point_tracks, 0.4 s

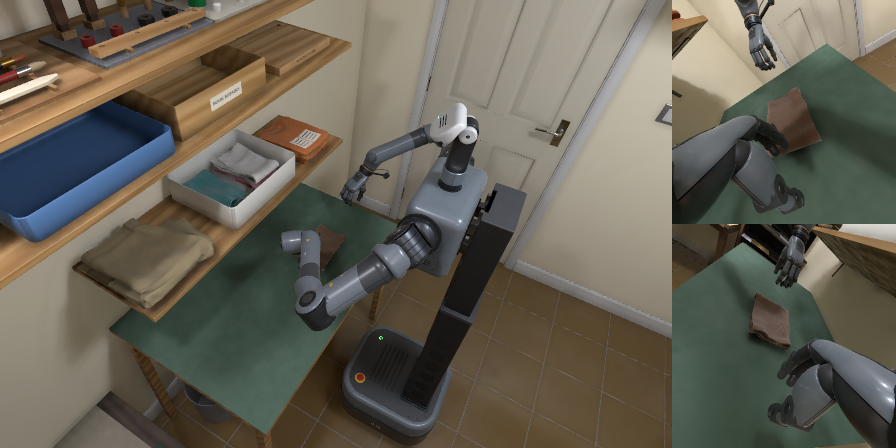R 82 -106 1910, -7 70 71, -81 38 -45, 36, tips 17 21 124, 26 73 125, 6 73 124, -15 73 121. L -123 144 1628, -8 75 65, -23 62 -75, 61, tips 17 -8 124, 27 -85 125, 6 -86 125, -16 -86 121. Base. Camera 1365, 7 -70 -71
0: (356.1, 179.0, 1.824)
1: (358.1, 197.4, 1.922)
2: (348.3, 201.7, 1.897)
3: (0.017, 0.021, 0.124)
4: (0.026, 0.073, 0.125)
5: (0.006, 0.073, 0.124)
6: (-0.015, 0.073, 0.121)
10: (304.0, 237.6, 1.550)
11: (300.0, 267.7, 1.598)
12: (306.0, 253.3, 1.658)
13: (0.017, -0.008, 0.124)
14: (0.027, -0.085, 0.125)
15: (0.006, -0.086, 0.125)
16: (-0.016, -0.086, 0.121)
base: (0.000, 0.000, 0.000)

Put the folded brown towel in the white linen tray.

0: (360.2, 175.5, 1.838)
1: (362.5, 194.3, 1.934)
2: (351.8, 197.6, 1.913)
5: (0.006, 0.073, 0.125)
10: (313.3, 224.5, 1.609)
11: (307.5, 253.7, 1.657)
12: (315.3, 241.0, 1.716)
13: (0.017, -0.009, 0.124)
16: (-0.016, -0.085, 0.121)
